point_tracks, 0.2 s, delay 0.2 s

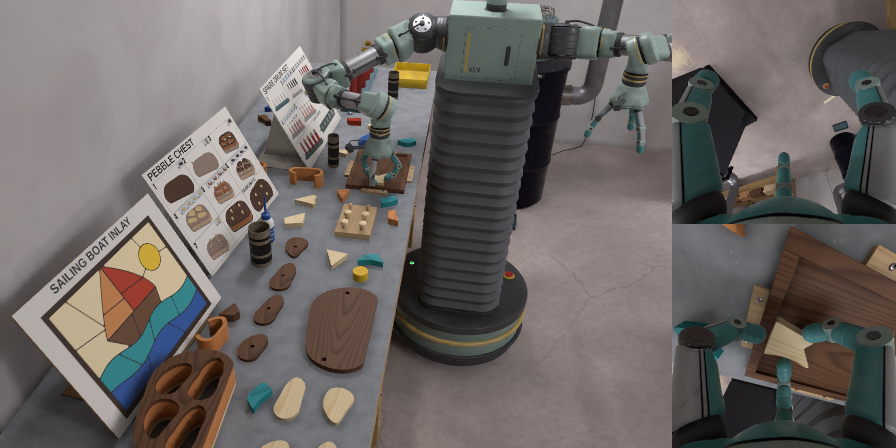R 125 -133 1932, -2 85 53, 34 -50 80, 44, tips 0 -30 132, 26 15 133, -26 15 133. L 775 -242 1729, 0 83 55, -98 -11 18, 142, tips 0 82 147, 71 -41 147, -71 -41 147. Base. Camera 981, 0 -83 -55
0: (378.0, 143.6, 1.868)
1: (372.9, 184.1, 1.906)
2: (378.9, 174.9, 1.958)
3: (0.000, -0.030, 0.132)
4: (0.026, 0.015, 0.133)
5: (-0.026, 0.015, 0.133)
10: (629.5, 92.9, 1.663)
11: (587.4, 131.9, 1.743)
12: (650.0, 137.1, 1.714)
13: (0.000, 0.082, 0.147)
14: (0.071, -0.041, 0.147)
15: (-0.071, -0.041, 0.147)
base: (0.000, 0.000, 0.000)

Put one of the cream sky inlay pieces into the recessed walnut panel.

0: (377.4, 143.3, 1.870)
1: (372.1, 183.9, 1.910)
2: (379.9, 173.7, 1.962)
3: (0.000, -0.033, 0.133)
4: (0.028, 0.016, 0.133)
5: (-0.028, 0.016, 0.133)
10: (629.5, 92.8, 1.663)
11: (587.4, 131.9, 1.743)
12: (650.1, 137.0, 1.714)
